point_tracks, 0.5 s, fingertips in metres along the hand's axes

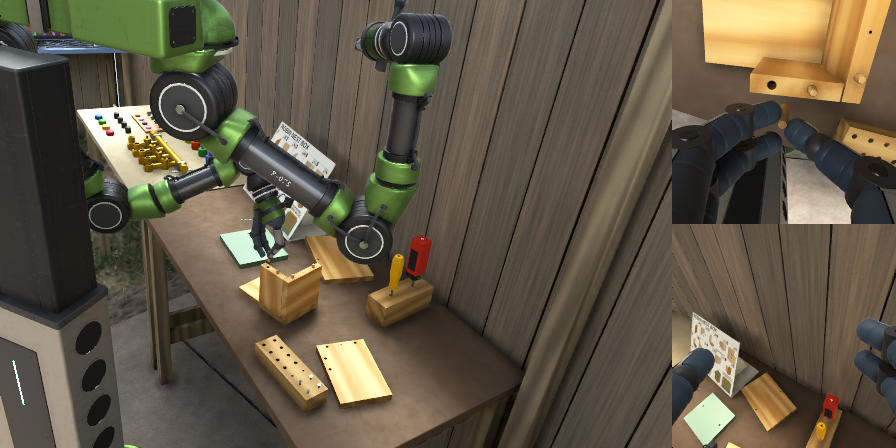R 117 -329 1054, 25 -12 96, 94 26 -21, 96, tips 0 -57 145, 12 56 146, -12 56 147. L -172 69 1361, -9 87 49, 75 38 -54, 1, tips 0 9 146, 12 -10 147, -12 -8 146. Base. Camera 1781, 11 -87 -48
0: (384.9, 42.8, 0.939)
1: (366.4, 49.2, 1.066)
2: (423.8, 60.9, 1.042)
3 thumb: (0.000, -0.057, 0.145)
4 index: (0.012, 0.056, 0.146)
5 middle: (-0.012, 0.056, 0.147)
10: (268.2, 208.6, 1.302)
11: (269.8, 252.1, 1.355)
12: (264.1, 248.7, 1.366)
13 thumb: (0.000, 0.009, 0.146)
14 index: (0.012, -0.010, 0.147)
15 middle: (-0.012, -0.008, 0.146)
base: (0.000, 0.000, 0.000)

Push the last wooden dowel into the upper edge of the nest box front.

0: (384.5, 42.6, 0.938)
1: (366.0, 49.1, 1.065)
2: (423.6, 60.7, 1.041)
3 thumb: (0.000, -0.058, 0.145)
4 index: (0.012, 0.057, 0.146)
5 middle: (-0.012, 0.057, 0.146)
10: (269.7, 210.6, 1.321)
11: (270.0, 253.6, 1.373)
12: (264.7, 250.3, 1.384)
13 thumb: (0.000, 0.008, 0.145)
14 index: (0.012, -0.008, 0.146)
